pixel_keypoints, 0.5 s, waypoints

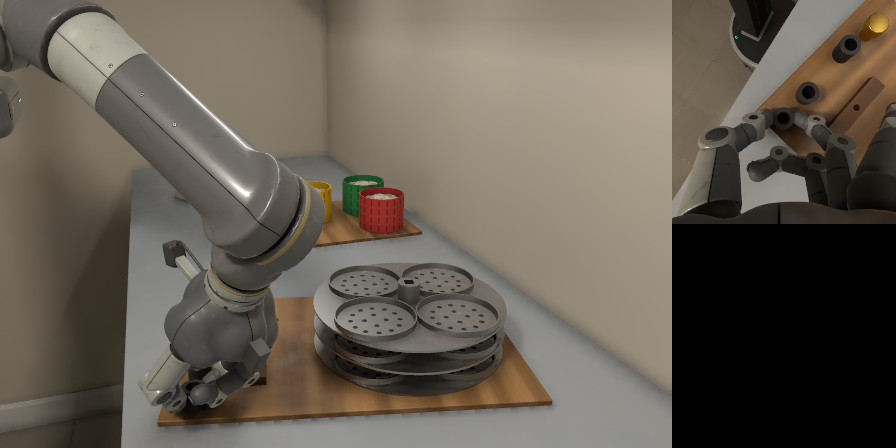R -161 186 669, -36 70 61, 69 -24 68, 24, tips 0 -26 176, 30 127 155, 0 22 180, -30 -25 119. Base. Camera 434, -1 -94 -33

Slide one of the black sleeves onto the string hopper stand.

R383608494348714502369699488t500512496i500500500m500488496r500500501 B500500500
